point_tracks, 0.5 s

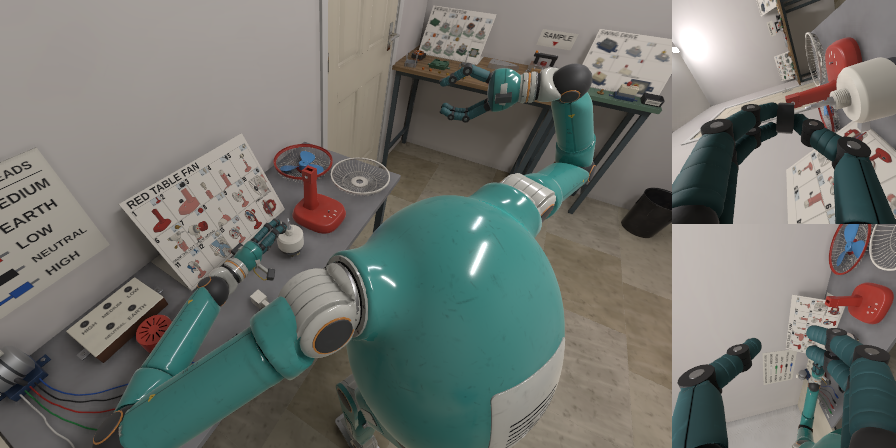R 261 -300 734, -90 -7 43, 27 70 67, 46, tips 0 -32 146, 12 31 147, -12 31 147. L -156 14 848, 52 -60 61, -32 52 79, 10, tips 0 15 145, 12 -12 146, -12 -13 146. Base. Camera 796, 2 -70 -71
0: (504.5, 89.0, 0.682)
1: (446.1, 80.8, 0.712)
2: (446.8, 108.0, 0.756)
3: (0.000, -0.032, 0.146)
4: (0.012, 0.031, 0.147)
5: (-0.012, 0.031, 0.147)
10: (246.4, 257.7, 0.775)
11: (276.3, 231.0, 0.860)
12: (278.2, 225.3, 0.836)
13: (0.000, 0.015, 0.145)
14: (0.012, -0.012, 0.146)
15: (-0.012, -0.013, 0.146)
base: (0.000, 0.000, 0.000)

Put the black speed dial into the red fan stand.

0: (445.7, 111.1, 0.739)
1: (393.5, 122.3, 0.746)
2: (400.8, 142.4, 0.794)
10: (246.4, 257.6, 0.775)
11: (276.6, 230.0, 0.855)
12: (277.9, 226.2, 0.840)
13: (0.000, -0.004, 0.137)
14: (0.012, 0.002, 0.140)
15: (-0.012, 0.001, 0.140)
